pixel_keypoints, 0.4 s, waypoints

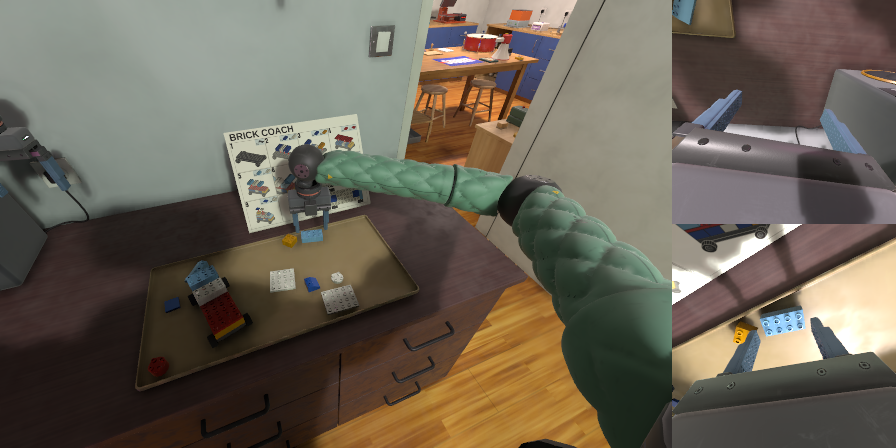R -72 7 823, 0 75 66, 99 -10 12, 71. L -655 -79 604, 0 75 66, -98 14 -16, 110. Camera 607, 0 -75 -66

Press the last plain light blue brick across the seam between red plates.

R472455504459507504490502504 L153364500162449500231439500
